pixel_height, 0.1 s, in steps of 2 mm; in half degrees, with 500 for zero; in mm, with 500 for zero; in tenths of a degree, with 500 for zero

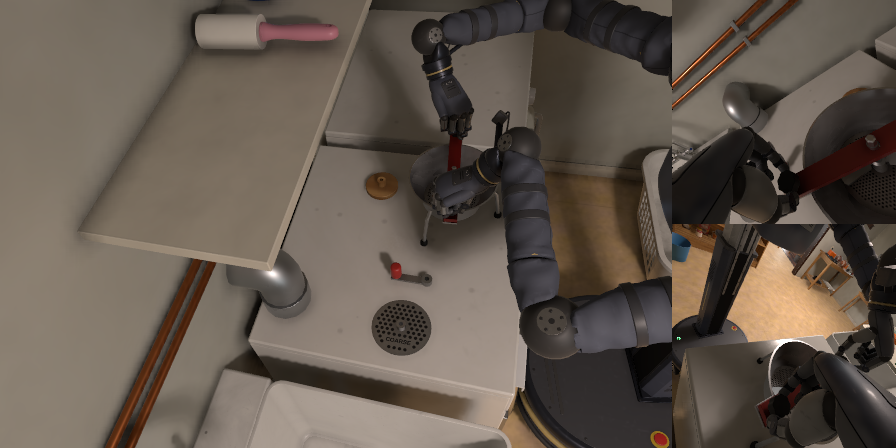R 166 894 879, 0 100 0, 42 -1 -91, 12, tips 16 27 125, 15 65 126, 7 44 74, -10 40 66, -21 39 59. L 124 894 658, -1 100 1, 100 1 -9, 12, tips 13 -28 125, 15 -65 126, 6 -43 74, -10 -40 66, -22 -39 59. Base. Camera 1915, -11 81 58, 99 13 0

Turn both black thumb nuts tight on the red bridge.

R456129511501538500488t500513496i502489496m500500497r500500497l500500497 L450207511499539500488t504486496i502515496m500500497r500500497l501500497 B500500500
